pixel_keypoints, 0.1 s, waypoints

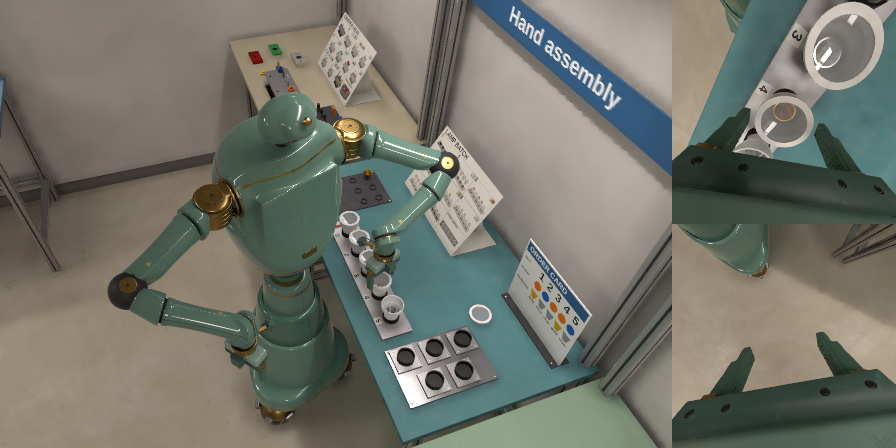R -243 404 1522, -2 67 74, 84 42 -36, 85. L 150 183 1809, -1 68 73, 76 -47 45, 88. Base. Camera 1547, 2 -68 -73

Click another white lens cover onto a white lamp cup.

R409680500399698500428727500 L546546500556567501531594499 B501500499
